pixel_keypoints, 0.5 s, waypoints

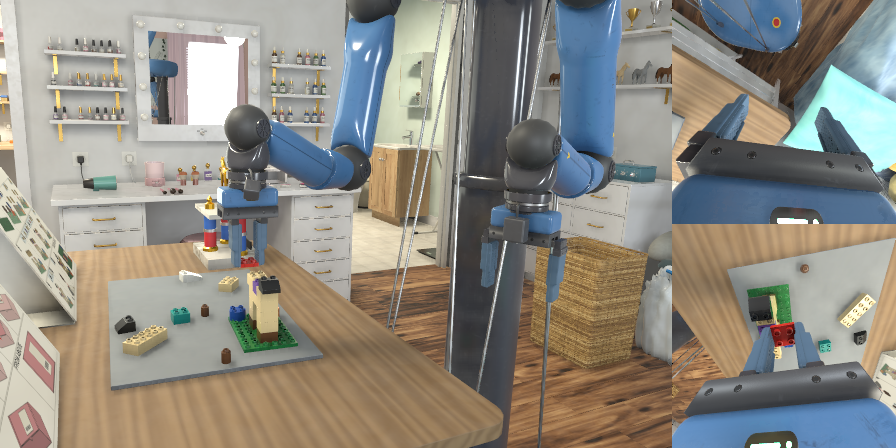R -153 58 969, -3 98 20, -91 6 -40, 31. L 291 97 885, -3 98 20, 77 15 -62, 94. Base. Camera 424, 3 -98 -20

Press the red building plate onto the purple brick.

R426467534432565527421565541 L688479500 B500500500
